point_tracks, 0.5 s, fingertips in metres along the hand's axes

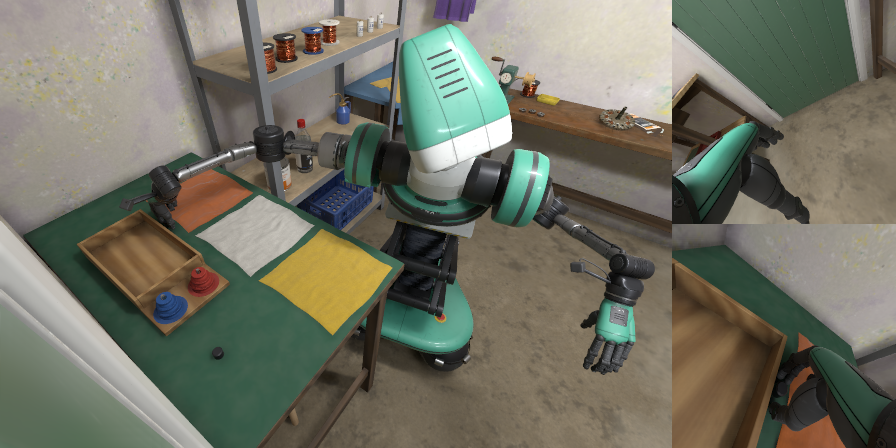R -517 -8 1031, 1 73 69, -73 -47 51, 34, tips 15 22 124, 24 71 125, 7 71 125, -10 40 66, -21 39 60. L 631 303 844, 1 73 68, 39 -63 67, 96, tips 15 12 123, 21 -106 124, 4 -106 125, -13 -107 122, -28 -104 102. Base. Camera 1488, -1 -73 -68
0: (151.5, 189.4, 0.949)
1: (170.8, 224.6, 1.018)
2: (162.6, 216.5, 1.045)
3 thumb: (0.015, 0.022, 0.124)
4 index: (0.024, 0.071, 0.125)
5 middle: (0.007, 0.071, 0.125)
6 ring: (-0.010, 0.040, 0.066)
7 little: (-0.021, 0.039, 0.060)
10: (612.7, 317.8, 0.762)
11: (583.8, 324.2, 0.883)
12: (589.2, 364.6, 0.805)
13 thumb: (0.015, 0.012, 0.123)
14 index: (0.021, -0.106, 0.124)
15 middle: (0.004, -0.106, 0.125)
16 ring: (-0.013, -0.107, 0.122)
17 little: (-0.028, -0.104, 0.102)
base: (0.000, 0.000, 0.000)

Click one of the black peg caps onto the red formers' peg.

0: (152.1, 190.1, 0.951)
1: (171.4, 225.1, 1.020)
2: (163.1, 217.0, 1.047)
5 middle: (0.006, 0.071, 0.125)
6 ring: (-0.010, 0.040, 0.067)
10: (612.8, 317.8, 0.762)
11: (583.9, 324.3, 0.883)
12: (589.3, 364.7, 0.805)
